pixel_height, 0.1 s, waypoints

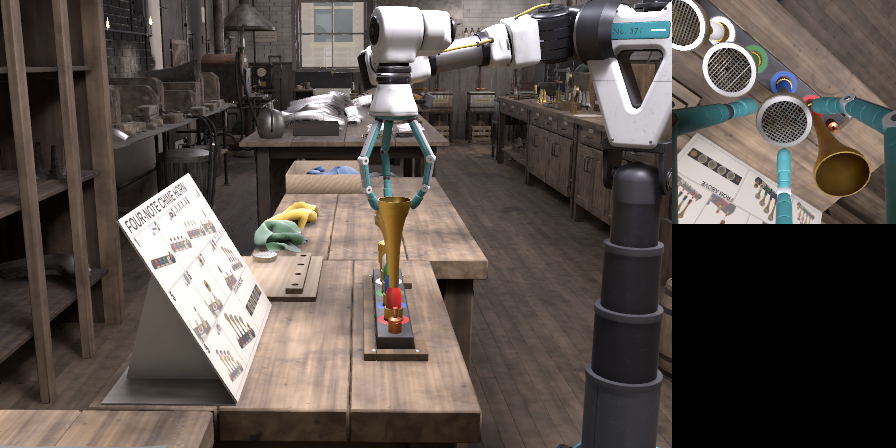R 98 243 1283, 0 100 0, 14 0 -99, 61, tips 0 -36 199, 32 19 200, -31 18 200. Base. Camera 471, 0 22 98, 100 1 0

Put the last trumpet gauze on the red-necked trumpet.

R391200227500500500506t500497500i502501500m497502500 B500500500
